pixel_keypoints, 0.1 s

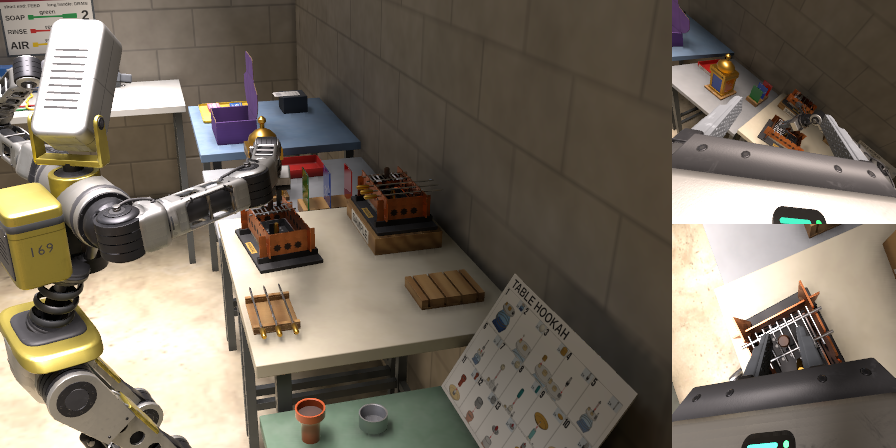R -179 -61 1973, -4 61 79, 99 -6 9, 34. L -536 -350 1777, 81 -1 58, 58 4 -81, 110. Base. Camera 1705, -1 -91 -41

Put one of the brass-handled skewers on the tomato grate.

R432422500424465500444465500
